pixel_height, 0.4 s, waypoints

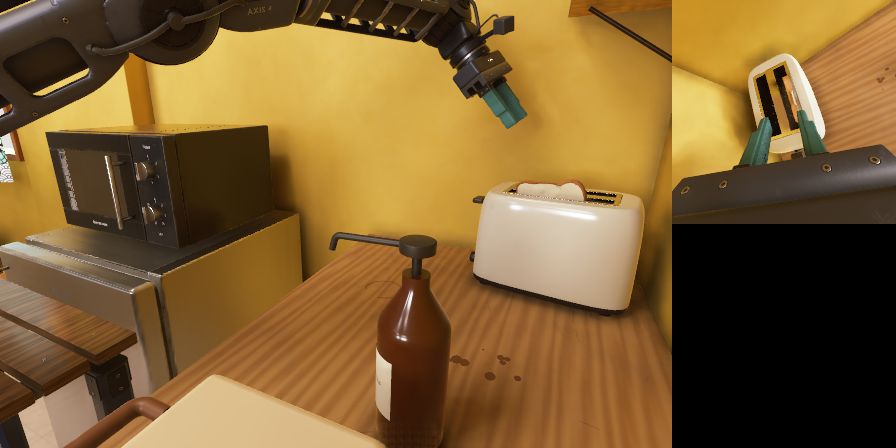R 322 31 720, 56 78 -28, -68 23 -70, 34. Camera 362, -1 30 95, 100 2 0

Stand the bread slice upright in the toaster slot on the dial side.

done
